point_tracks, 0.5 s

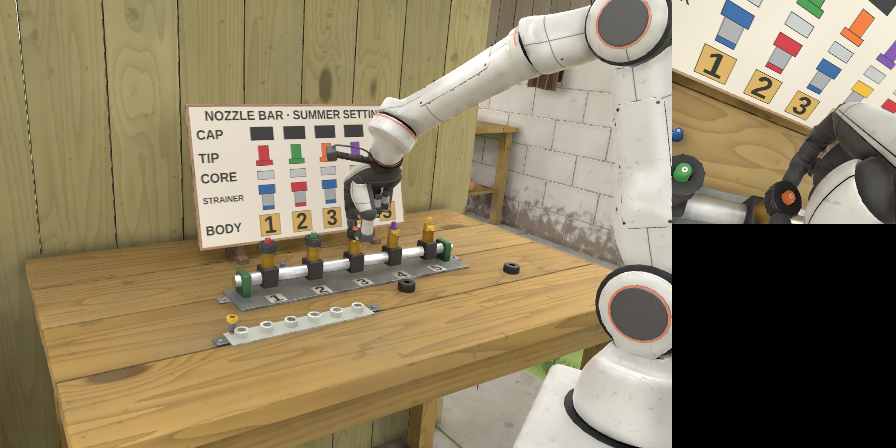R 44 29 1225, -6 95 31, -20 -31 93, 16, tips 23 40 155, 25 91 157, 9 64 89, -14 61 80, -31 60 73. Base. Camera 467, 5 -96 -29
0: (360.1, 181.5, 1.188)
1: (357.9, 239.7, 1.208)
2: (353.9, 234.0, 1.241)
3: (0.023, 0.040, 0.155)
4: (0.025, 0.091, 0.157)
5: (0.009, 0.064, 0.089)
6: (-0.014, 0.061, 0.080)
7: (-0.031, 0.060, 0.073)
base: (0.000, 0.000, 0.000)

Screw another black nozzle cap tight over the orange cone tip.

0: (357.9, 181.9, 1.186)
1: (352.4, 238.6, 1.215)
2: (357.8, 236.1, 1.231)
3: (0.026, 0.048, 0.152)
4: (0.026, 0.083, 0.154)
6: (-0.014, 0.061, 0.079)
